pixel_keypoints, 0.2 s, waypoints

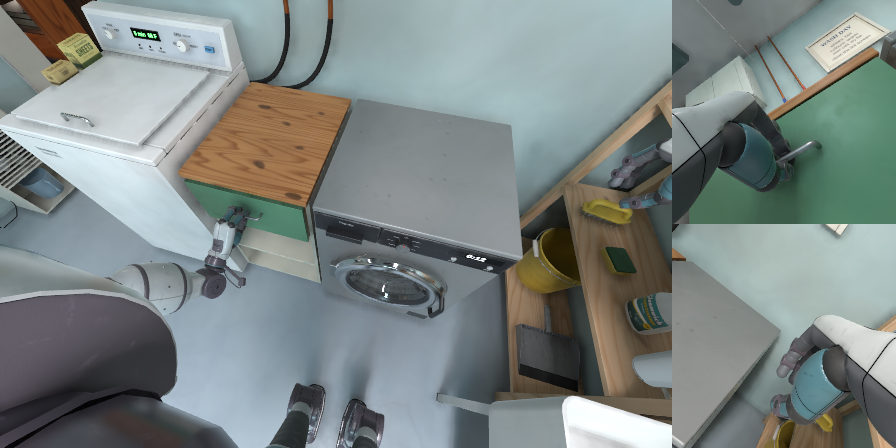R 583 -67 524, 2 38 93, 12 -92 37, 27, tips 21 34 153, 30 82 154, 6 82 154. L -315 -34 902, 28 -66 70, -7 71 70, 0, tips 20 -48 153, 30 -60 152, 6 -59 151. Base. Head 17 58. Camera 1492, 0 -52 -85

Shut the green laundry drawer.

R860394499791463502785437497t500499500i500500500m500500500 L389516501410485505409475497t504478492i499508497m500499500 B500500500 E500500
